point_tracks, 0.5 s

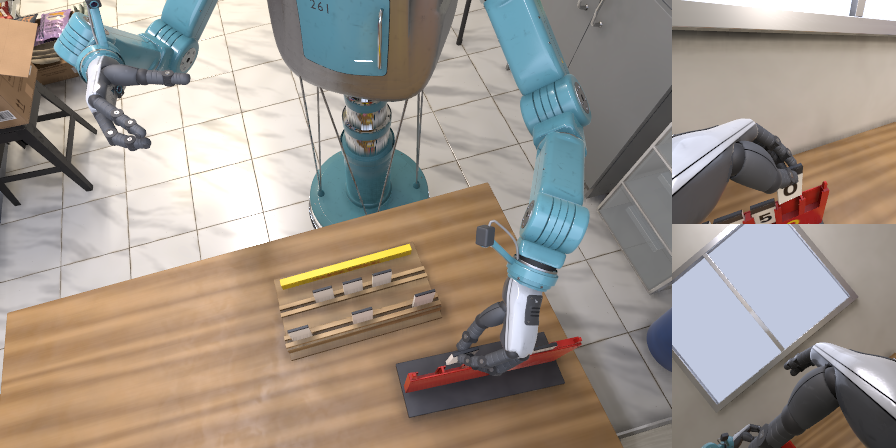R -236 -160 618, 96 25 -15, -29 79 -54, 96, tips 15 -12 123, 21 106 124, 4 106 125. L 194 187 675, -55 52 65, -23 -84 49, 1, tips 15 -40 125, 24 -56 125, 6 -55 126. Base. Camera 940, -8 -46 -88
0: (82.5, 86.4, 0.636)
1: (180.4, 78.1, 0.649)
2: (137.6, 134.0, 0.587)
3: (0.015, -0.012, 0.123)
4: (0.021, 0.106, 0.124)
5: (0.004, 0.106, 0.125)
10: (533.7, 318.3, 0.596)
11: (463.6, 342.8, 0.680)
12: (468.8, 356.9, 0.670)
13: (0.015, -0.040, 0.125)
14: (0.024, -0.056, 0.125)
15: (0.006, -0.055, 0.126)
base: (0.000, 0.000, 0.000)

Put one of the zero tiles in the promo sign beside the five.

10: (530.0, 330.8, 0.615)
11: (462.3, 352.1, 0.700)
12: (466.4, 365.2, 0.690)
13: (0.016, -0.054, 0.120)
14: (0.022, -0.050, 0.123)
15: (0.006, -0.049, 0.123)
